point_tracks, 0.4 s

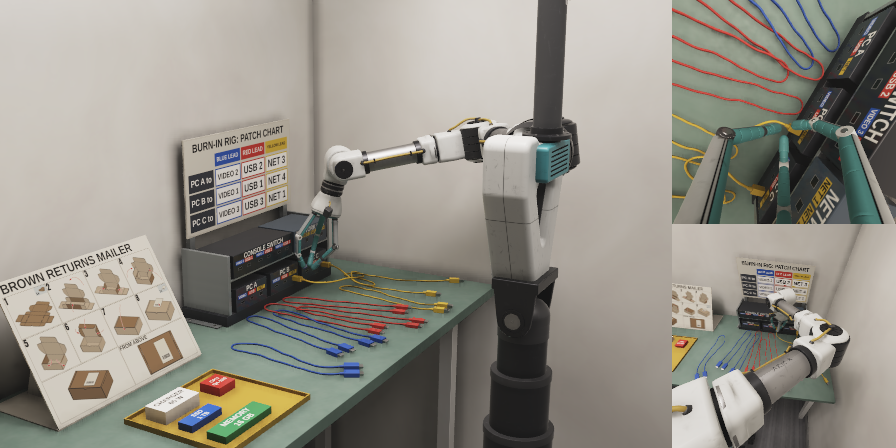R -70 108 2349, -28 93 23, -84 -35 41, 16, tips 0 -11 200, 17 10 200, -11 6 200. Base. Camera 781, 0 -97 -25
0: (321.2, 221.6, 2.322)
1: (314.6, 265.7, 2.342)
2: (303.5, 260.8, 2.357)
3: (0.000, -0.011, 0.200)
4: (0.017, 0.010, 0.200)
5: (-0.011, 0.006, 0.200)
base: (0.000, 0.000, 0.000)

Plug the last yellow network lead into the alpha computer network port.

0: (346.5, 212.1, 2.296)
1: (343.8, 257.5, 2.311)
2: (330.8, 255.2, 2.304)
4: (0.018, 0.009, 0.199)
5: (-0.011, 0.007, 0.199)
